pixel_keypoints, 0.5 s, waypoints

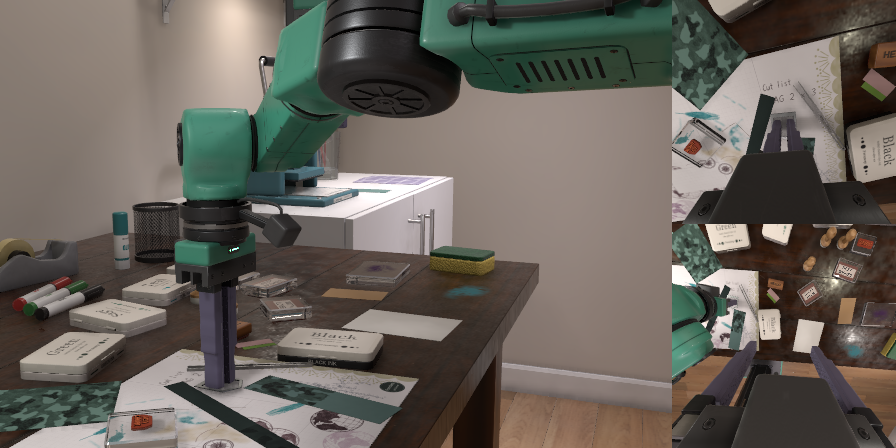R -13 -120 884, 0 99 16, 37 -15 92, 80. L -116 149 774, 0 99 16, 46 -14 88, 8. Camera 288, 0 -99 -16

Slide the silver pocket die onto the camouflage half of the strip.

R488180499471343499505339499 L415535489426705492407718488
